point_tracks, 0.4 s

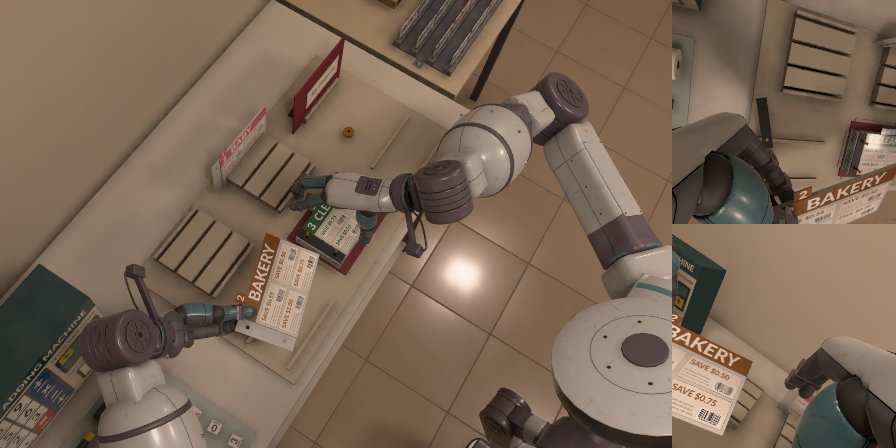R -8 -10 1276, -32 35 88, -87 -47 -13, 119, tips 21 -14 152, 30 129 154, 6 131 155. L -159 155 1202, 91 -11 40, 36 -26 -89, 0, tips 21 -47 153, 29 -68 154, 6 -68 154. Base. Camera 1386, 9 -41 -91
0: (353.2, 192.1, 1.170)
1: (363.6, 235.4, 1.285)
2: (297.3, 199.9, 1.267)
3: (0.021, -0.014, 0.152)
4: (0.030, 0.129, 0.154)
5: (0.006, 0.131, 0.155)
10: (173.2, 324.2, 1.154)
11: (244.2, 311.7, 1.193)
12: (241.4, 313.4, 1.211)
13: (0.021, -0.047, 0.153)
14: (0.029, -0.068, 0.154)
15: (0.006, -0.068, 0.154)
base: (0.000, 0.000, 0.000)

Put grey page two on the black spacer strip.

0: (357.4, 195.3, 1.169)
1: (364.4, 236.6, 1.287)
2: (298.0, 202.7, 1.259)
5: (0.006, 0.130, 0.155)
10: (210.3, 280.9, 1.197)
11: (277.7, 270.4, 1.236)
12: (274.4, 272.6, 1.254)
13: (0.020, -0.057, 0.150)
14: (0.029, -0.061, 0.152)
15: (0.006, -0.064, 0.152)
